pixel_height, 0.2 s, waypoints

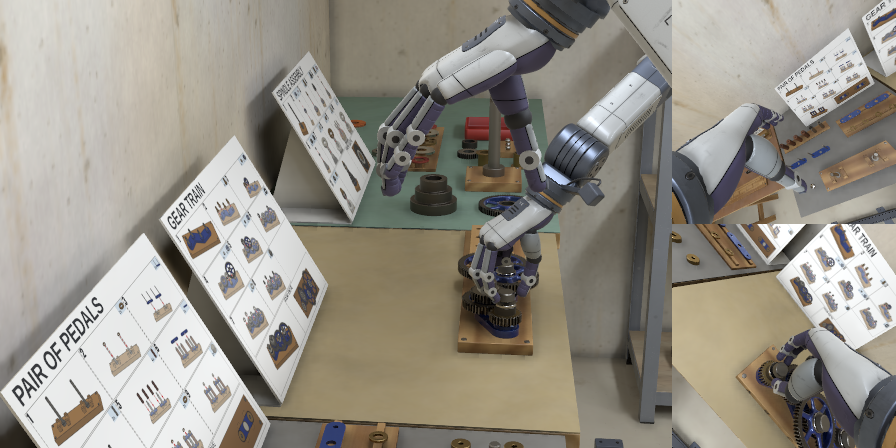R 240 640 1513, 1 100 1, -98 1 -19, 29, tips 14 25 124, 24 69 125, 7 68 125, -10 39 64, -21 39 58. L 101 269 880, 0 100 0, 99 0 -13, 96, tips 15 12 123, 21 -106 124, 4 -106 125, -13 -107 122, -28 -104 102. Base. Camera 727, -1 33 94, 100 2 0

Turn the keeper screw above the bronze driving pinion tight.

R506289088499469500501t500500500i500500500m500499500r500500502l500500500 L464176458 B500500500
